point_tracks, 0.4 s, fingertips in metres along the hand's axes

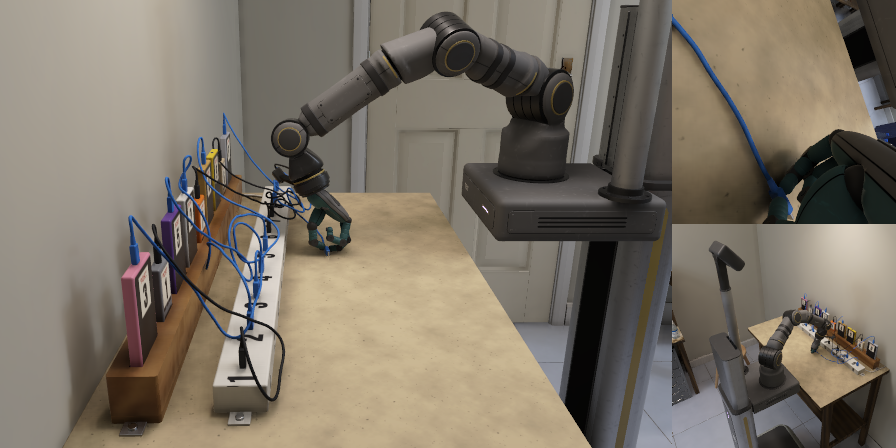R -18 52 1134, -18 98 1, 93 17 33, 0, tips 15 30 90, 15 49 91, 6 36 58. Base. Camera 1243, 1 -95 -33
0: (337.1, 186.5, 1.133)
1: (319.8, 250.9, 1.130)
2: (330.1, 252.6, 1.137)
3 thumb: (0.015, 0.030, 0.090)
4 index: (0.015, 0.049, 0.091)
5 middle: (0.006, 0.036, 0.058)
base: (0.000, 0.000, 0.000)

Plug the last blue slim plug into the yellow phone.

0: (337.1, 186.2, 1.133)
1: (319.4, 250.5, 1.130)
2: (330.5, 252.4, 1.137)
3 thumb: (0.015, 0.028, 0.090)
4 index: (0.015, 0.050, 0.092)
5 middle: (0.006, 0.036, 0.061)
